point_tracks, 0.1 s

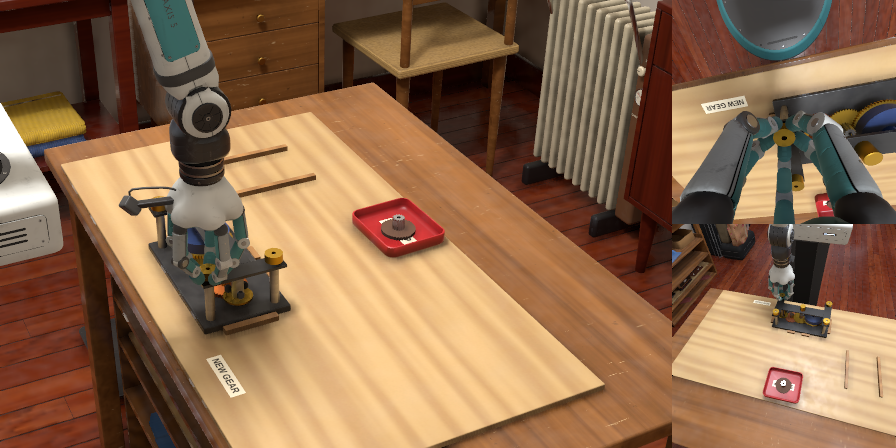R -179 63 1562, -1 85 52, 62 -40 67, 21, tips 0 -17 147, 16 -6 147, 11 15 146, -11 16 147, -17 -5 147. Base. Camera 1748, 1 -85 -53
0: (202.3, 193.6, 1.499)
1: (196.3, 274.4, 1.549)
2: (216.7, 261.8, 1.576)
3: (0.000, -0.017, 0.147)
4: (0.016, -0.006, 0.147)
5: (0.011, 0.015, 0.146)
6: (-0.011, 0.016, 0.147)
7: (-0.017, -0.005, 0.147)
base: (0.000, 0.000, 0.000)

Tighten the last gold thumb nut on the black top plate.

0: (203.2, 193.3, 1.499)
1: (198.3, 269.8, 1.557)
2: (216.0, 265.7, 1.567)
3: (0.000, -0.004, 0.140)
4: (-0.003, 0.002, 0.136)
5: (0.001, 0.001, 0.136)
6: (-0.001, 0.000, 0.136)
7: (0.001, -0.002, 0.136)
